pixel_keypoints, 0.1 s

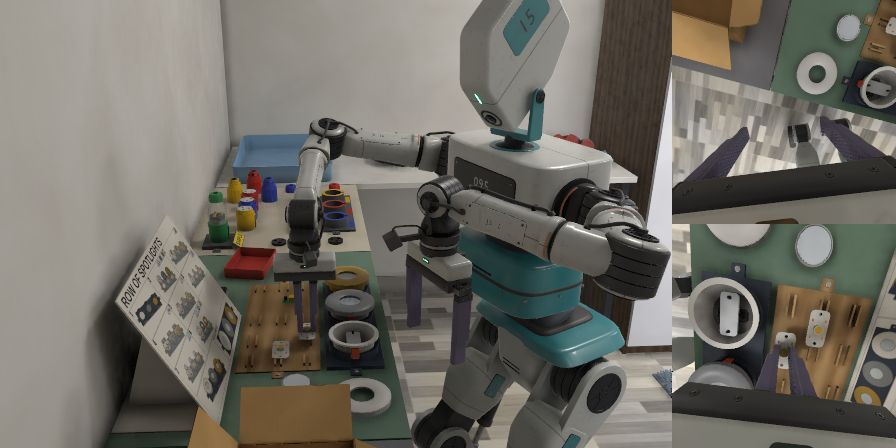R -64 222 1484, 1 93 36, -100 3 -4, 16. L 173 198 1185, 1 93 36, -43 -32 85, 128. Base. Camera 778, -1 -93 -36

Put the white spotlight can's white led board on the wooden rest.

R468584504477657503464658503 B500500500
